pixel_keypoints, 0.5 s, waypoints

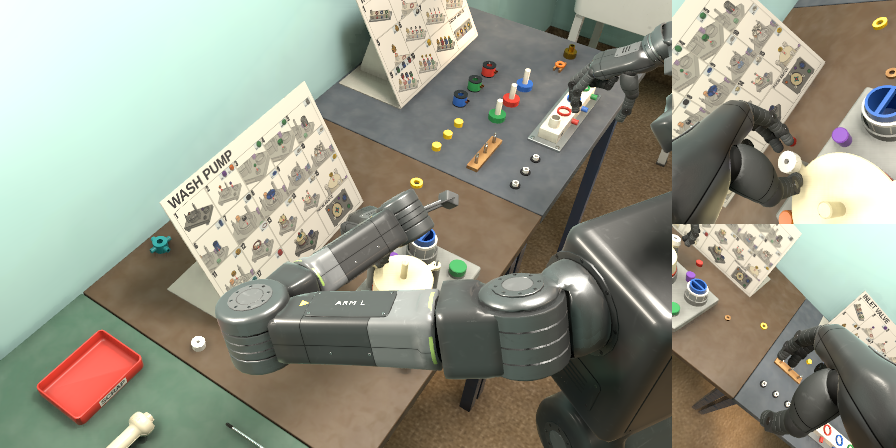R 473 -206 1284, -1 69 72, -90 -32 30, 62, tips 15 9 124, 24 85 126, 6 85 125, -10 40 66, -22 39 60. L 66 53 1300, 0 68 73, 50 63 -59, 33, tips 16 -23 124, 24 -71 125, 6 -71 125, -10 -40 66, -22 -39 59. Base. Camera 1927, 1 -69 -72

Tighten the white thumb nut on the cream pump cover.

R779242501783337500737319500t500500500i500500500m500500500r500500499l500500500 L539472501543551504528532496t499498500i500510500m500510500r500500500l500500500 B500500500
